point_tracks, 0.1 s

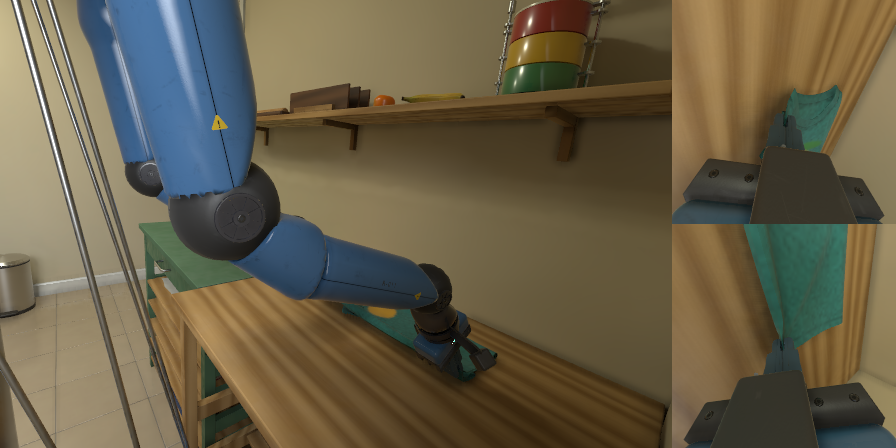R 220 269 591, 38 77 52, 69 -61 39, 3. L -15 188 880, 38 77 52, 69 -61 39, 4. Base. Camera 397, 8 -98 -21
0: (438.5, 327.6, 0.528)
1: (448.0, 370.3, 0.586)
2: (454.8, 360.5, 0.595)
10: (311.6, 259.6, 0.818)
11: (332.4, 286.8, 0.885)
12: (326.5, 292.7, 0.876)
base: (0.000, 0.000, 0.000)

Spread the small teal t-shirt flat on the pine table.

0: (436.6, 329.7, 0.527)
1: (447.1, 371.6, 0.585)
2: (453.4, 362.4, 0.594)
10: (310.4, 260.7, 0.817)
11: (331.0, 288.2, 0.883)
12: (326.1, 293.2, 0.875)
